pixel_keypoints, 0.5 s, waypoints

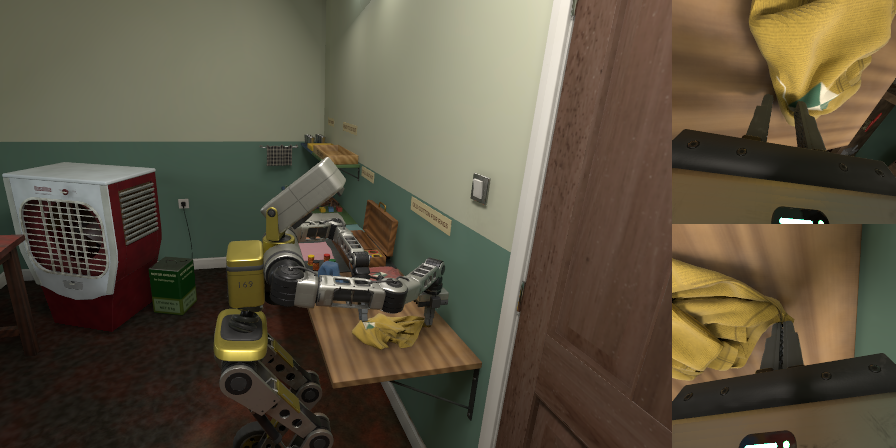R 332 348 1462, -2 95 31, 98 -4 20, 2. L 99 340 1485, 4 100 -7, 20 -8 -98, 28. Base. Camera 1570, 3 -95 -31

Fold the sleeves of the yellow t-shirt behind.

R594598500589643501593643499 L521561505527611497522610504 B500500500
